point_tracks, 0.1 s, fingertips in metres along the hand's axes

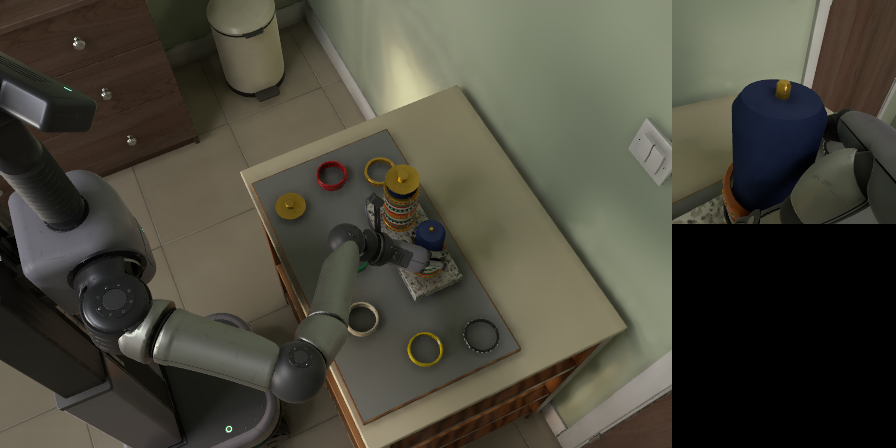R 182 47 1333, 46 -11 88, 81 46 -36, 64, tips 12 1 105, 20 75 106, 6 79 106, -8 37 47. Base. Camera 2117, -5 -47 -88
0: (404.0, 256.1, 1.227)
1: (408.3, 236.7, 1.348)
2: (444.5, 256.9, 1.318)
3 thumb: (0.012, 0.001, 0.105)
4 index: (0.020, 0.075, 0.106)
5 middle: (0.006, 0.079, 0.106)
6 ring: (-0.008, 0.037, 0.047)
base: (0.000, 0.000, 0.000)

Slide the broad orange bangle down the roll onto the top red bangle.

0: (403.8, 255.5, 1.227)
1: (411.3, 238.0, 1.345)
2: (441.0, 254.5, 1.321)
3 thumb: (0.012, 0.004, 0.105)
5 middle: (0.006, 0.076, 0.106)
